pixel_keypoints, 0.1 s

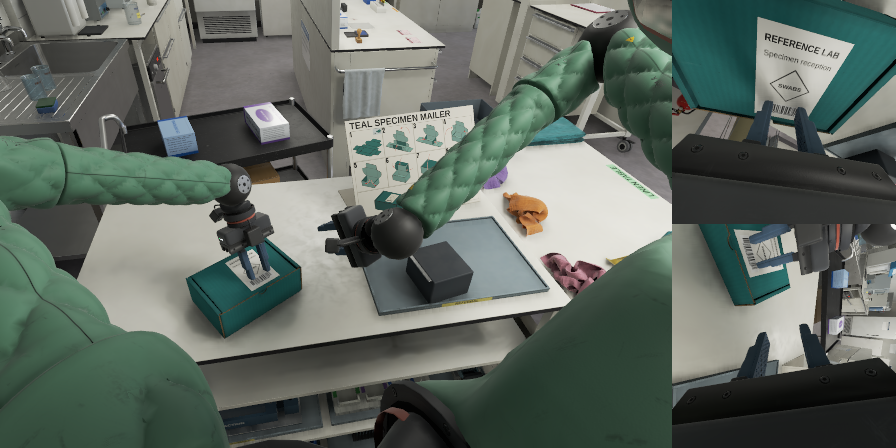R -15 31 876, -57 7 82, -37 -91 -18, 40. L -178 104 951, 21 90 39, 74 -41 53, 30. Base. Camera 774, 2 -78 -62

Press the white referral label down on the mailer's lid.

R528516498498539498487501498 L408500500432563500414578500 B500500500
